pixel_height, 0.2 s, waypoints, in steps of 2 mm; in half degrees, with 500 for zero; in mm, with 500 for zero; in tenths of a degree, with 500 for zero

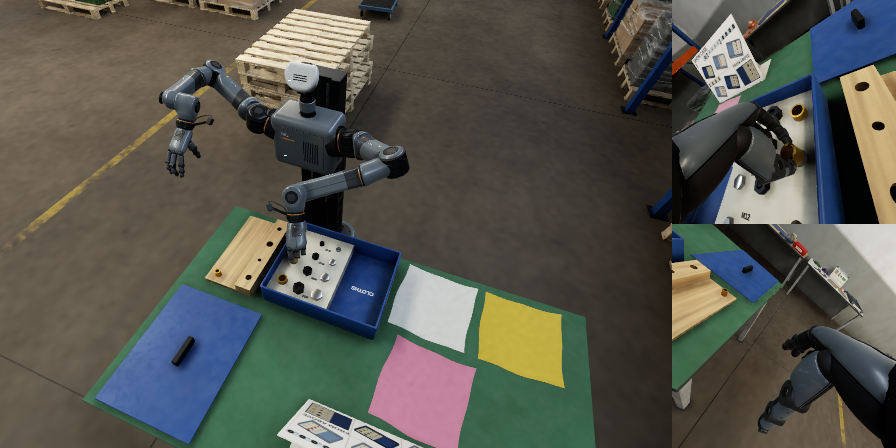R -542 926 1091, 0 100 0, -38 0 -92, 96, tips 17 -13 122, 29 106 123, 6 107 125, -18 107 121. L -117 1055 761, 0 100 1, -13 -1 99, 11, tips 16 -27 123, 25 -63 125, 6 -45 63, -14 -43 56. Base. Camera 1985, 2 76 65, 100 -3 0

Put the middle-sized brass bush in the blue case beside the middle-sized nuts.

R188163530 L294255464500500500489t503485496i499515495m500500500r500500500 B500500500
